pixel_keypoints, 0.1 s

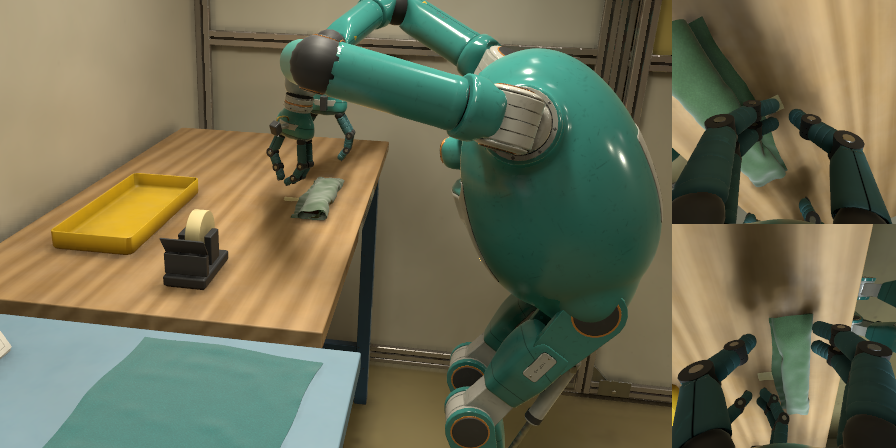R -24 -166 1624, -4 94 35, 98 10 -16, 60, tips 0 -39 145, 12 38 146, -12 38 146. L -106 -103 1521, -18 91 38, -82 -35 45, 10, tips 0 14 145, 12 -13 146, -12 -13 146. Base. Camera 1364, 3 -93 -36

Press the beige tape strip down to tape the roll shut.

R490312500471388500508393500t500500500i500501500m500500500 L453362504437438505451446503t500501500i500499500m500499500 B500500500
